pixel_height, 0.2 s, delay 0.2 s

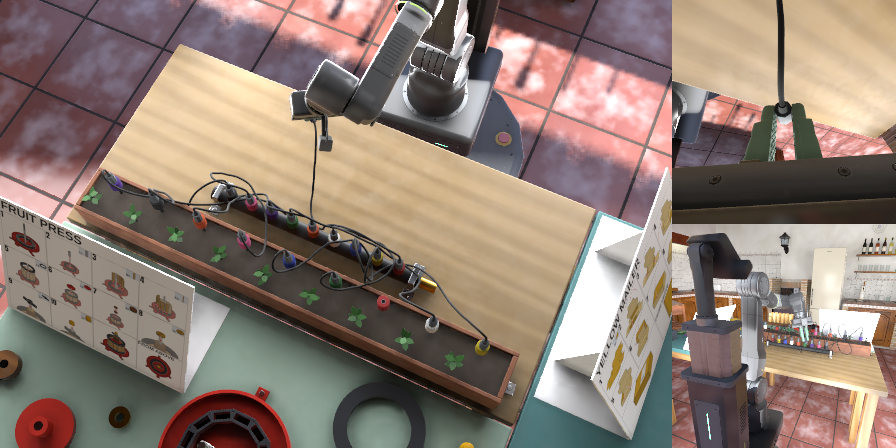R -91 1362 799, -20 93 30, -97 -15 -17, 14. Base. Camera 1519, -3 92 38, 100 3 0

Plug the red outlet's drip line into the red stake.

R326142195472512500486
